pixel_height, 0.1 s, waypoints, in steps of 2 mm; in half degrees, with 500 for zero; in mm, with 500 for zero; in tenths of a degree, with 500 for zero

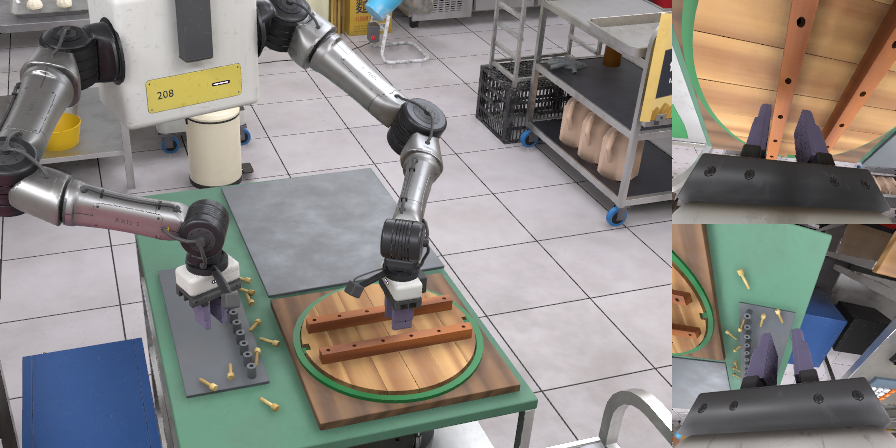R -201 913 1236, 0 100 0, -78 0 -63, 20. L 134 1029 1396, 0 100 0, -28 0 96, 30. Base. Camera 1982, 1 51 86, 100 -1 0

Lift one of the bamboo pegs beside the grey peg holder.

R236343496500503499500 L397316476500500501500 B500500500
